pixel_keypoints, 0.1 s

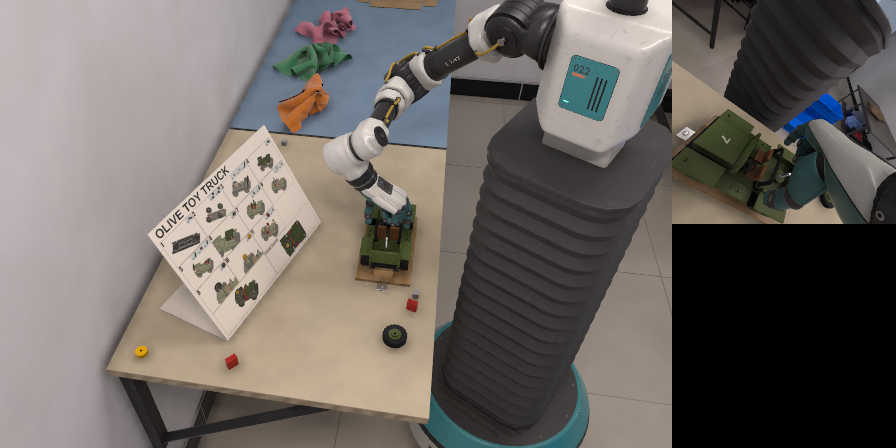R 122 -6 1392, 0 71 70, 98 12 -12, 50, tips 15 2 124, 15 91 125, 7 43 74, -10 40 66, -22 39 59. Base. Camera 1877, -1 -72 -70

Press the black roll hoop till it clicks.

R543430498527486498554491498t499499500i500500500m500500500r500500500l500500500 B500500500
